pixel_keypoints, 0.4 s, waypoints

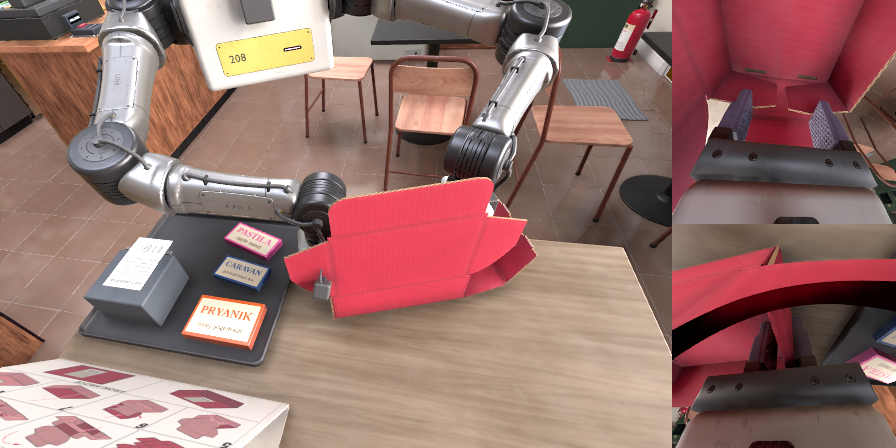R -7 89 647, 9 69 72, -99 16 -3, 22. L 214 20 622, 8 67 74, -9 -73 68, 72. Camera 1434, -8 -69 -72

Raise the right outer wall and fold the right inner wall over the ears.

R486511517500573515485576515 L629446512608489513626550511
